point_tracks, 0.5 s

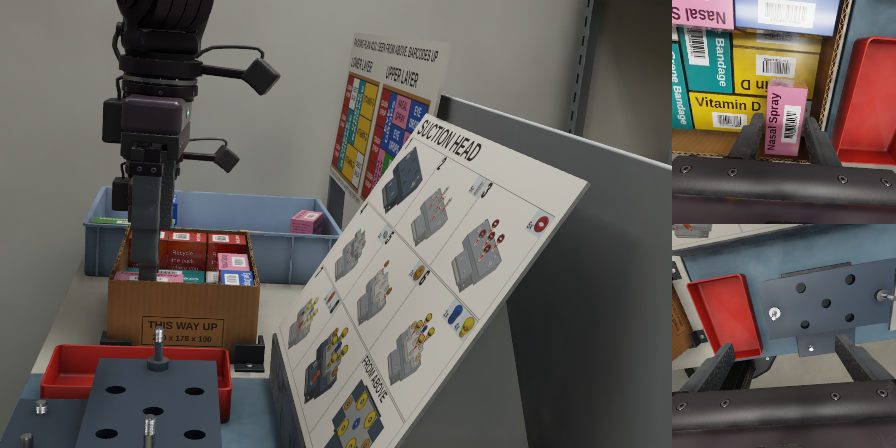R -162 6 780, -9 97 22, 8 22 -97, 110. L -227 58 1072, -8 97 22, 14 23 -96, 44. Base. Camera 409, 9 -97 -22
0: (158.9, 93.8, 0.754)
1: (160.5, 214.2, 0.844)
2: (142.8, 248.6, 0.717)
10: (151.6, 173.8, 1.046)
11: (146.3, 278.7, 1.041)
12: (149.5, 263.9, 1.103)
base: (0.000, 0.000, 0.000)

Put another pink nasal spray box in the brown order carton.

0: (158.8, 93.8, 0.755)
1: (160.5, 214.2, 0.844)
2: (142.7, 248.5, 0.717)
10: (153.7, 158.8, 1.089)
11: (148.7, 259.5, 1.084)
12: (151.6, 246.3, 1.145)
